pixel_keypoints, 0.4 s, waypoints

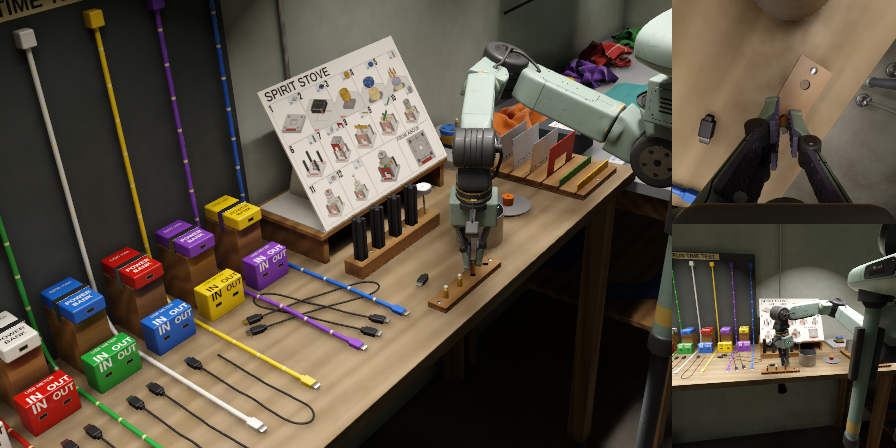R 258 61 1476, 10 77 63, 98 3 -20, 8. Base. Camera 1703, -8 -87 -49

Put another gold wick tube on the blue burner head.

R634402509628479508640480509 B500500500
